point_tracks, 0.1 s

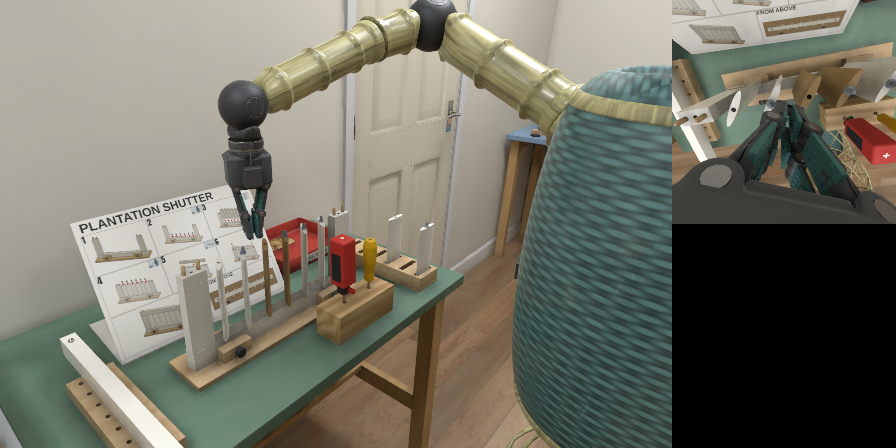R -164 5 899, 0 92 38, 93 -13 33, 5. Base. Camera 623, 0 -92 -39
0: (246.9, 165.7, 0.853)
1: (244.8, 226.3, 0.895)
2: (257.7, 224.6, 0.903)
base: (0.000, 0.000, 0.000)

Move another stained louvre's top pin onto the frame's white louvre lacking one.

0: (227.9, 171.0, 0.822)
1: (228.4, 233.6, 0.864)
2: (238.8, 231.5, 0.873)
